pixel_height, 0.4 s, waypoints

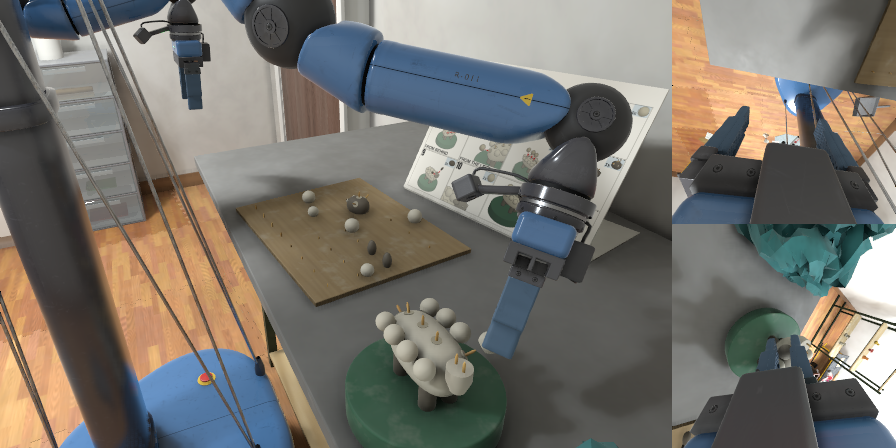R 151 334 378, -37 84 -38, -34 -51 -79, 20. L -326 253 1090, -7 100 -2, 39 0 -92, 94. Base. Camera 454, -2 47 88, 100 4 0

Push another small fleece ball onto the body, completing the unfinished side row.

R487344113501500499480 L190097201
